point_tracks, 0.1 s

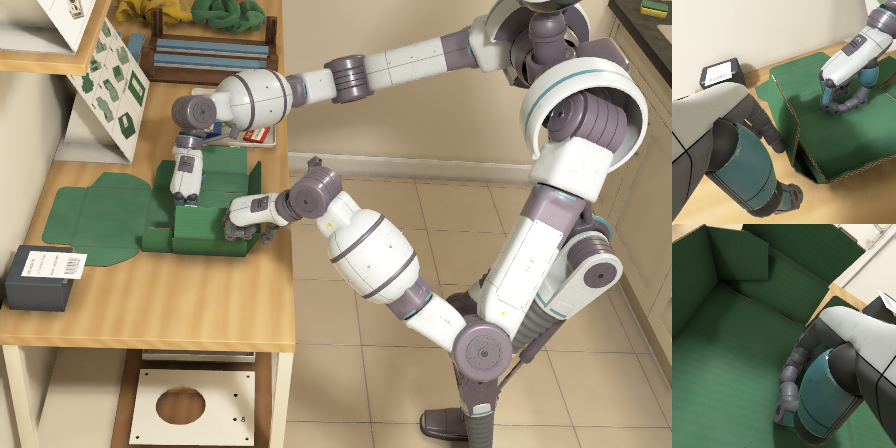R -346 -11 1994, -11 80 60, -11 58 -80, 0, tips 24 50 131, 29 63 133, 9 56 79. L -188 26 1815, -16 53 83, 99 11 12, 28, tips 21 -25 154, 22 -92 155, 9 -54 93. Base. Camera 1246, 11 -78 -61
0: (188.8, 176.1, 1.923)
1: (189.3, 215.8, 2.002)
2: (187.2, 220.7, 1.986)
3: (0.024, 0.050, 0.131)
4: (0.029, 0.063, 0.133)
5: (0.009, 0.056, 0.079)
10: (251.9, 204.3, 1.716)
11: (258.5, 236.2, 1.818)
12: (236.3, 233.8, 1.812)
13: (0.021, -0.025, 0.154)
14: (0.022, -0.092, 0.155)
15: (0.009, -0.054, 0.093)
base: (0.000, 0.000, 0.000)

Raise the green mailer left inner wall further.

0: (189.6, 182.7, 1.933)
1: (190.8, 220.0, 2.018)
2: (187.5, 227.8, 1.993)
3: (0.024, 0.032, 0.133)
4: (0.025, 0.085, 0.135)
5: (0.009, 0.054, 0.089)
10: (256.6, 220.0, 1.693)
11: (265.7, 253.1, 1.792)
12: (246.6, 250.6, 1.792)
13: (0.021, -0.030, 0.154)
14: (0.023, -0.086, 0.155)
